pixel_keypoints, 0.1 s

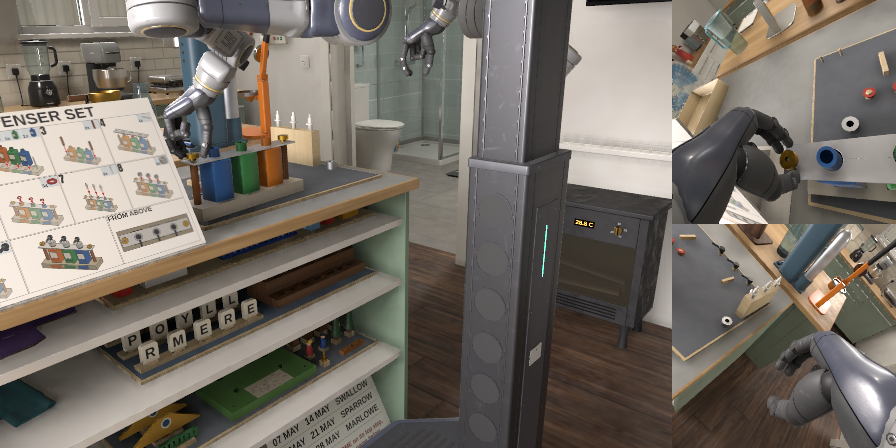R 221 -417 1545, 3 95 32, -87 -13 48, 34, tips 15 22 124, 24 72 126, 6 71 125, -10 40 66, -21 39 59. L -292 -148 1157, 4 95 32, 97 4 -24, 30, tips 15 -24 124, 24 -69 125, 6 -69 126, -10 -41 62, -21 -39 58. Base. Camera 1247, -3 -95 -32

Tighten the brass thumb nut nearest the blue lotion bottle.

R580201501590270499569270502t500500500i500500500m500500500r500500500l500500499 L350302502367391509346393493t500497500i500503500m500503500r500500504l500500501 B500500500
